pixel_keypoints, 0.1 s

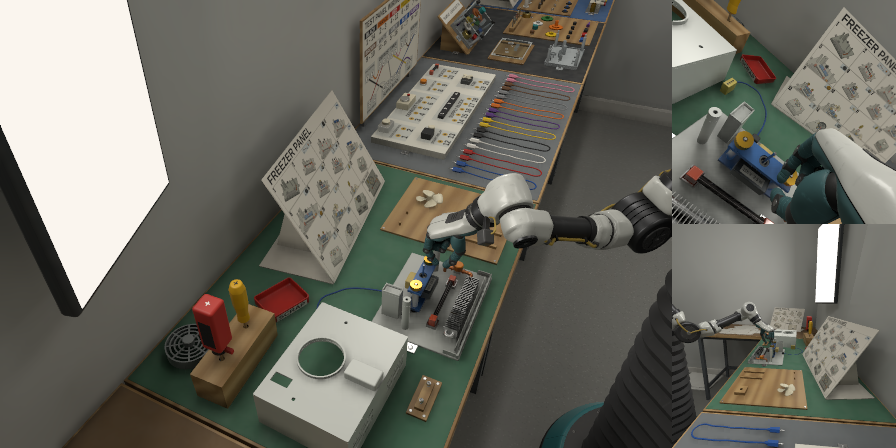R 225 81 1184, 2 76 65, -92 -24 31, 0, tips 16 37 121, 17 59 123, 7 44 72, -10 40 64, -21 40 58. Base. Camera 927, -3 -76 -64

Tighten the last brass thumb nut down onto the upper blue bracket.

R603481512602546513586544510t499486502i499512502m499500502r500500502l500499501
